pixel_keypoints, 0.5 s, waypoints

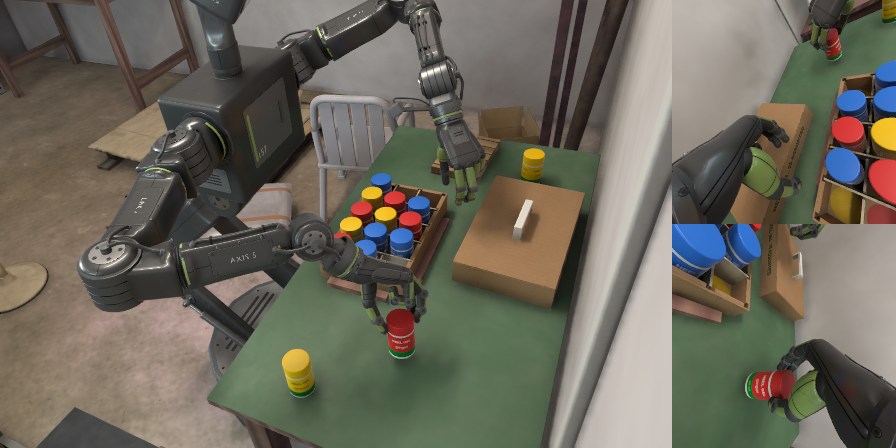R 107 163 926, 30 93 21, 90 -35 26, 40, tips 15 18 124, 24 72 125, 6 74 125, -10 43 56, -22 42 51. L 247 -74 1132, 12 76 64, -33 -58 74, 56, tips 15 -11 125, 24 -82 126, 6 -82 125, -10 -41 66, -21 -39 60. Base. Camera 821, -10 -76 -65

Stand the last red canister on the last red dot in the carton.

R532540546548643506570629501t501513498i499494499m501493499r500499500l500500500 L618373500607431502626462497t500501500m500500500l500500500 B500500500
